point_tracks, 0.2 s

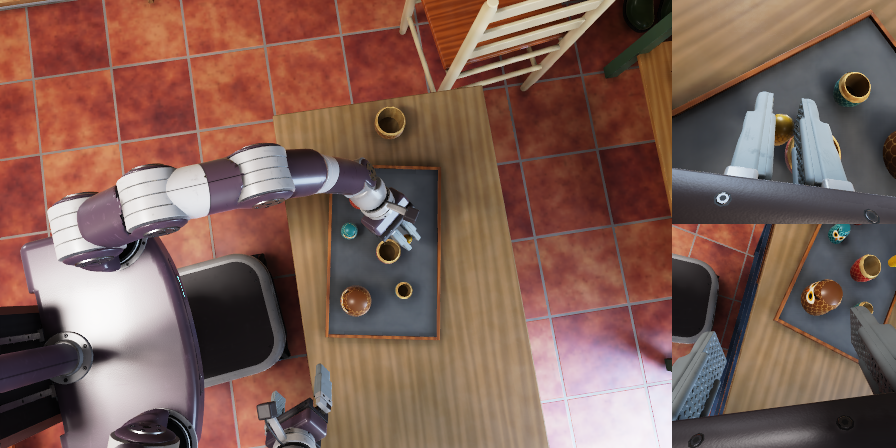R -64 291 1090, 1 -48 88, 78 -55 -31, 94. L 156 32 1306, 53 54 66, -66 75 -8, 18. Base. Camera 1416, 1 -11 -99
0: (294.6, 439.3, 0.985)
1: (275.5, 400.8, 1.108)
2: (323.9, 371.1, 1.073)
10: (380.9, 206.9, 1.227)
11: (402.0, 244.7, 1.304)
12: (413.6, 231.2, 1.307)
base: (0.000, 0.000, 0.000)

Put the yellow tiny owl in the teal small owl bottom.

0: (294.6, 439.3, 0.985)
1: (275.5, 400.8, 1.108)
2: (323.9, 371.0, 1.073)
10: (384.5, 218.6, 1.224)
11: (407.4, 253.5, 1.302)
12: (413.7, 246.6, 1.304)
